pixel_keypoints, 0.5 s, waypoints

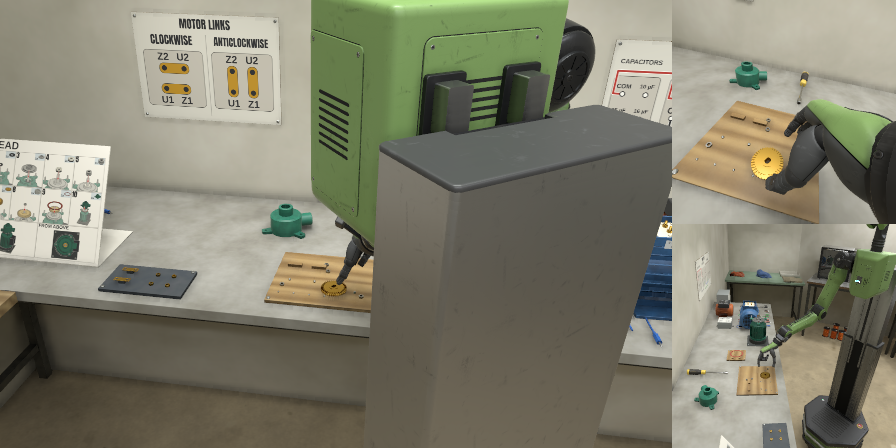R 19 102 1336, -43 76 49, 20 -44 87, 47, tips 15 5 124, 15 89 125, 6 44 75, -10 40 66. Base. Camera 767, 2 -89 -46

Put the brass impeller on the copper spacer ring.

R522529521497600517501574521t500499500i500500500m499500500r500500499 B500500500
